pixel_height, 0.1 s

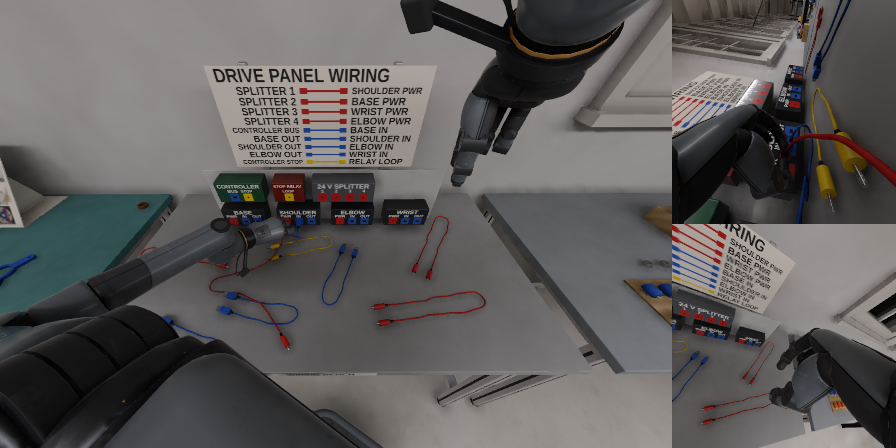R 168 151 267, 0 100 0, 49 0 87, 16, tips 17 24 124, 26 69 125, 6 44 75, -13 40 67. L -172 544 535, 18 61 77, -90 43 -12, 2, tips 15 -31 107, 24 -54 110, 6 -45 63, -14 -43 56. Base. Head 30 44. Camera 596, 0 70 72, 100 0 0

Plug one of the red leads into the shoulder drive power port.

R462165444500500500499t500500500i500500500m500500500r500500500 L286227044500500500498t505485493i499515489m500500500r500501501 B500500500
